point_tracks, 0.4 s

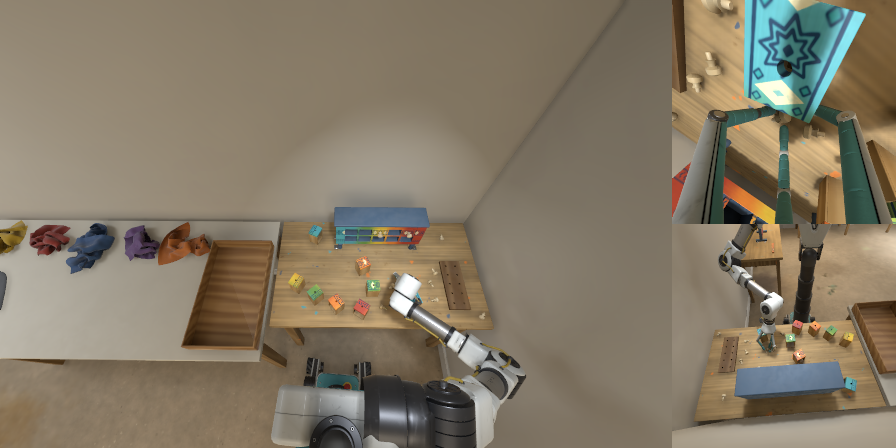R 318 289 1267, 17 21 96, -98 14 14, 30, tips 0 -21 200, 18 11 199, -18 11 199. Base. Camera 2040, 0 -55 -84
0: (403.7, 283.9, 1.151)
1: (407.0, 283.0, 1.263)
2: (396.4, 284.1, 1.270)
3: (0.000, -0.021, 0.200)
4: (0.018, 0.011, 0.199)
5: (-0.018, 0.011, 0.199)
base: (0.000, 0.000, 0.000)

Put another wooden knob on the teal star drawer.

0: (403.6, 283.8, 1.154)
1: (406.7, 283.0, 1.266)
2: (396.6, 284.0, 1.273)
3: (0.000, -0.018, 0.200)
4: (0.016, 0.009, 0.199)
5: (-0.016, 0.009, 0.199)
